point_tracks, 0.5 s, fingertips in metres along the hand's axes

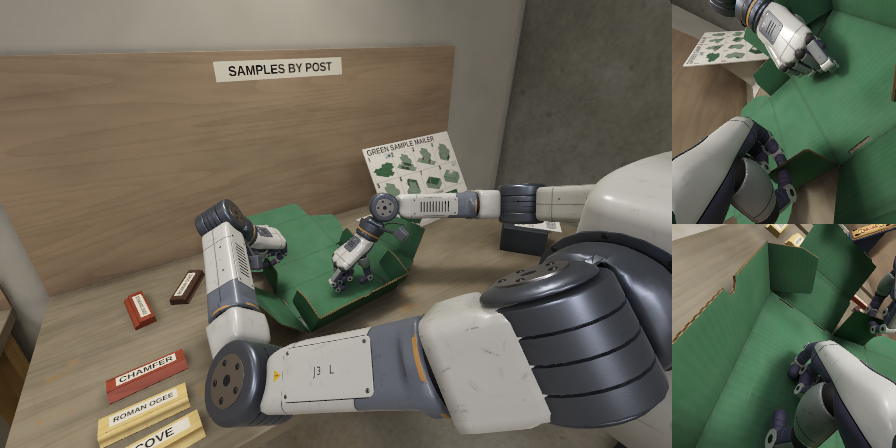R 41 164 843, 6 89 44, -89 25 -38, 25, tips 16 19 106, 17 74 105, 6 44 73, -10 41 65, -21 40 59. L -166 103 823, -18 68 71, -78 34 -52, 0, tips 18 -37 106, 19 -51 108, 6 -44 63, -10 -42 57, -22 -41 51. Base. Camera 508, -5 -90 -43
0: (349.1, 246.7, 0.790)
1: (358.9, 284.5, 0.852)
2: (343.5, 290.3, 0.835)
3 thumb: (0.016, 0.019, 0.106)
4 index: (0.017, 0.074, 0.105)
5 middle: (0.006, 0.044, 0.073)
6 ring: (-0.010, 0.041, 0.065)
7 little: (-0.021, 0.040, 0.059)
10: (270.3, 232.6, 0.738)
11: (264.8, 266.2, 0.818)
12: (271.9, 262.9, 0.828)
13 thumb: (0.018, -0.037, 0.106)
14 index: (0.019, -0.051, 0.108)
15 middle: (0.006, -0.044, 0.063)
16 ring: (-0.010, -0.042, 0.057)
17 little: (-0.022, -0.041, 0.051)
base: (0.000, 0.000, 0.000)

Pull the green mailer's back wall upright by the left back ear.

0: (349.4, 254.0, 0.802)
1: (360.0, 290.8, 0.863)
2: (343.8, 297.0, 0.845)
3 thumb: (0.016, 0.018, 0.107)
4 index: (0.016, 0.076, 0.108)
6 ring: (-0.010, 0.041, 0.064)
10: (289.2, 251.5, 0.693)
11: (278.4, 283.5, 0.774)
12: (285.8, 280.0, 0.785)
13 thumb: (0.020, -0.052, 0.097)
14 index: (0.022, -0.037, 0.097)
15 middle: (0.006, -0.045, 0.063)
16 ring: (-0.010, -0.042, 0.056)
17 little: (-0.021, -0.041, 0.051)
